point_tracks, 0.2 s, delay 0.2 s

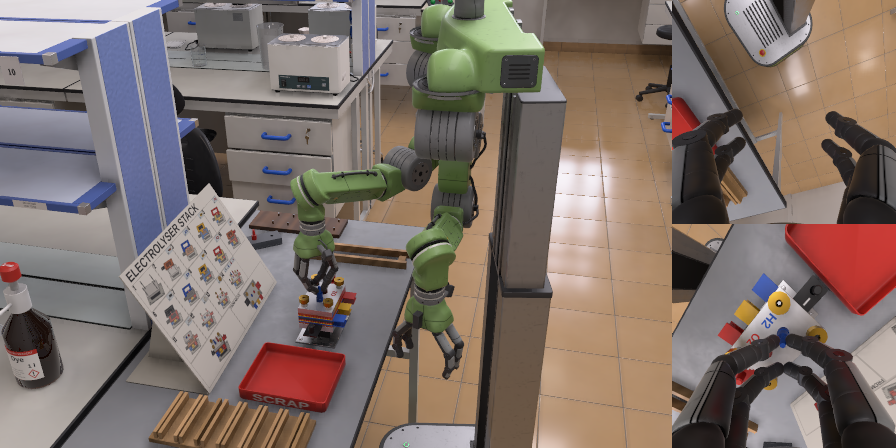R -48 144 1722, 4 88 48, -89 24 -38, 5, tips 18 -11 147, 18 10 147, -18 6 146, -18 -8 146. L 187 274 1468, 4 88 48, 79 27 -56, 93, tips 18 54 147, 18 -54 147, -18 -55 146, -18 55 147. Base. Camera 1076, -4 -88 -48
0: (312.4, 239.8, 1.664)
1: (319.6, 281.6, 1.726)
2: (310.2, 284.4, 1.717)
3: (0.018, -0.011, 0.147)
4: (0.018, 0.010, 0.147)
5: (-0.018, 0.006, 0.146)
6: (-0.018, -0.008, 0.146)
10: (427.9, 308.5, 1.411)
11: (450.4, 367.0, 1.437)
12: (403.4, 346.5, 1.500)
13: (0.018, 0.054, 0.147)
14: (0.018, -0.054, 0.147)
15: (-0.018, -0.055, 0.146)
16: (-0.018, 0.055, 0.147)
base: (0.000, 0.000, 0.000)

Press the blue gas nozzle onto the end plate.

0: (312.4, 239.9, 1.665)
1: (321.6, 281.1, 1.729)
2: (308.3, 285.1, 1.715)
3: (0.018, -0.018, 0.147)
4: (0.018, 0.017, 0.147)
5: (-0.018, 0.016, 0.147)
6: (-0.018, -0.017, 0.147)
10: (427.7, 308.6, 1.411)
11: (450.4, 367.2, 1.437)
12: (403.2, 346.6, 1.500)
14: (0.018, -0.055, 0.147)
16: (-0.018, 0.055, 0.146)
